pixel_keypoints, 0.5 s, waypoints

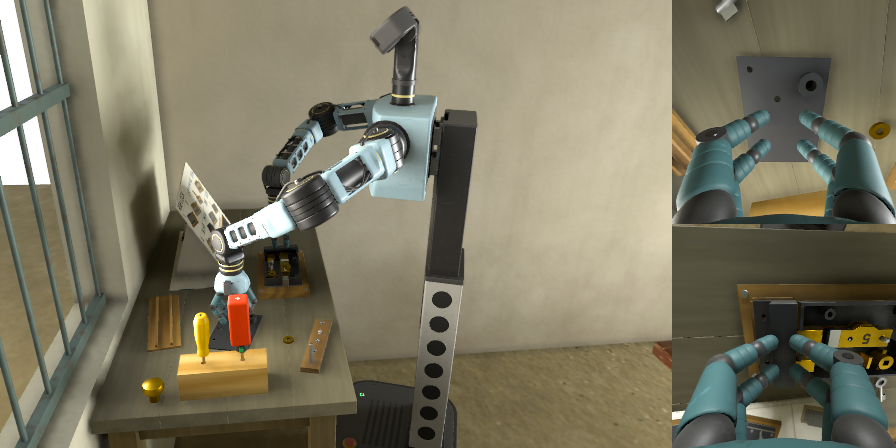R -178 62 1723, 2 94 34, 14 33 -93, 11, tips 19 -13 129, 19 13 129, -19 14 129, -19 -13 130. L -262 237 1390, -2 91 41, 99 6 -9, 30, tips 19 24 131, 19 -23 131, -19 -23 131, -19 23 131. Base. Camera 830, 2 -92 -40

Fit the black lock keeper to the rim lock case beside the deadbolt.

R442477498444528498443531504t500514494i500478489m500478489r500522488 L396575500410637500388635500t500500500i500500500m500500500r500500500
